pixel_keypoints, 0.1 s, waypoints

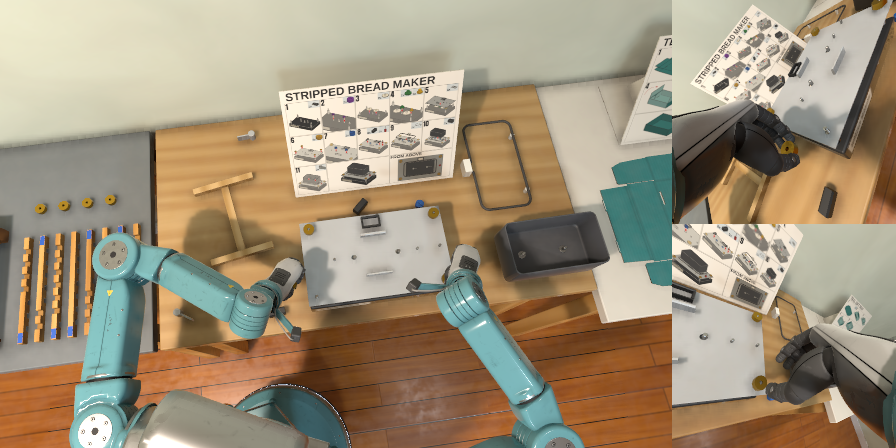R 254 102 1051, 1 32 95, 47 -84 28, 34, tips 15 22 124, 24 72 126, 6 71 125. L -99 135 1082, 0 32 95, -38 88 -29, 17, tips 15 -30 124, 24 -61 125, 6 -64 126. Base. Camera 1195, 0 -32 -95

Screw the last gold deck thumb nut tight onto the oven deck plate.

R629549500609587500621551501t499500500i500500500m500501500 L475583485476607488479592484t501488497i499506499m501505498 B500500500
